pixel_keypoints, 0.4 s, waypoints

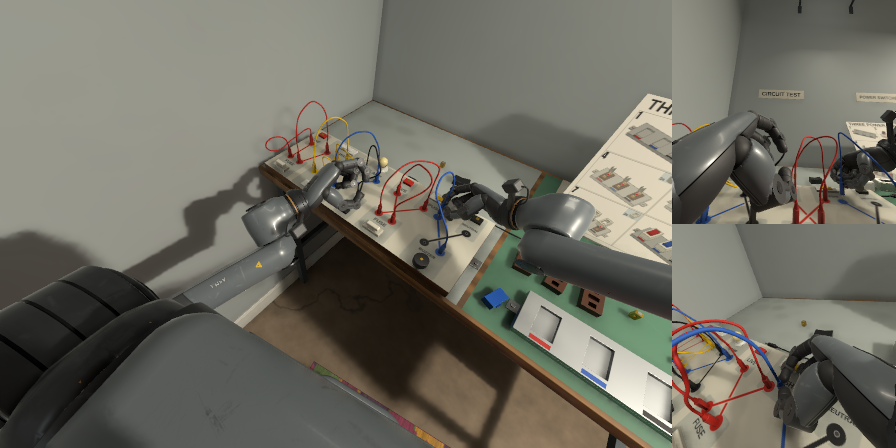R 255 -38 608, -73 26 63, 35 -65 67, 0, tips 17 35 108, 25 55 109, 6 45 63, -14 42 57. L 63 -78 548, 90 13 41, -19 98 10, 10, tips 17 -28 107, 26 -64 109, 6 -44 74, -13 -41 67. Base. Head 28 52. Camera 1332, 0 -62 -79

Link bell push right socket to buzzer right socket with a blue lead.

R660443486606482498606471505t502506497i500494497m500500501r500500500 L476427500t500499500i500500500m500500500r500500500 B500500500
